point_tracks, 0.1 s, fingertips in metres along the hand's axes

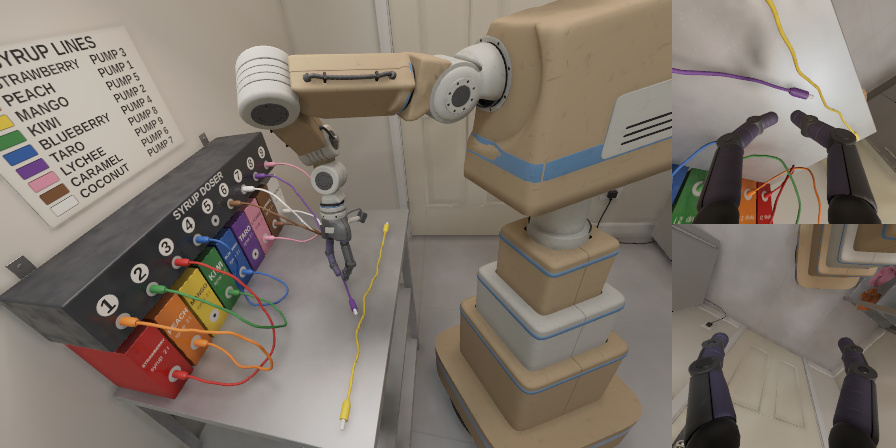R 750 -425 870, 22 79 57, -94 32 -8, 126, tips 0 -74 146, 0 74 147. L 13 118 751, 11 93 34, 55 22 -81, 14, tips 0 16 146, 0 -15 146. Base. Camera 609, -22 -79 -57
0: (613.8, 22.6, 0.802)
1: (623.8, 64.9, 0.876)
2: (578.4, 79.4, 0.864)
3 thumb: (0.000, -0.074, 0.146)
4 index: (0.000, 0.074, 0.147)
10: (334.5, 225.7, 0.711)
11: (344.1, 274.2, 0.738)
12: (336.4, 269.3, 0.765)
13 thumb: (0.000, 0.016, 0.146)
14 index: (0.000, -0.015, 0.146)
base: (0.000, 0.000, 0.000)

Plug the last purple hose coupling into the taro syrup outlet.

0: (613.9, 22.6, 0.802)
1: (623.8, 64.9, 0.876)
2: (578.4, 79.4, 0.864)
10: (333.5, 227.8, 0.708)
11: (348.8, 277.4, 0.727)
12: (333.1, 269.2, 0.774)
13 thumb: (0.000, 0.029, 0.146)
14 index: (0.000, -0.029, 0.146)
